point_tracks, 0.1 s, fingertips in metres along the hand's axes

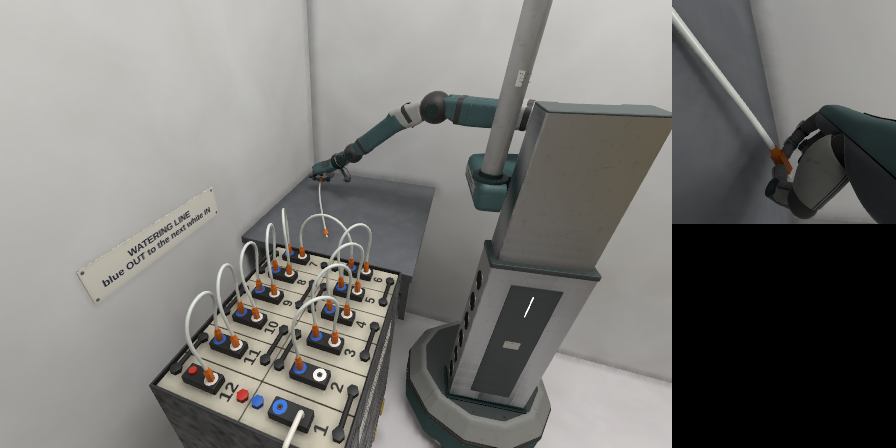R -71 -195 1417, -12 40 91, -99 -13 -8, 3, tips 18 33 107, 20 57 108, 7 45 63. Base. Camera 1479, -1 -84 -54
0: (321.4, 163.8, 1.308)
1: (321.6, 179.5, 1.417)
2: (316.5, 178.8, 1.416)
3 thumb: (0.018, 0.033, 0.107)
4 index: (0.020, 0.057, 0.108)
5 middle: (0.007, 0.045, 0.063)
base: (0.000, 0.000, 0.000)

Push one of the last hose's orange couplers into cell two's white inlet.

0: (323.0, 158.8, 1.300)
1: (320.9, 176.2, 1.406)
2: (316.5, 174.8, 1.405)
3 thumb: (0.020, 0.052, 0.095)
4 index: (0.023, 0.040, 0.097)
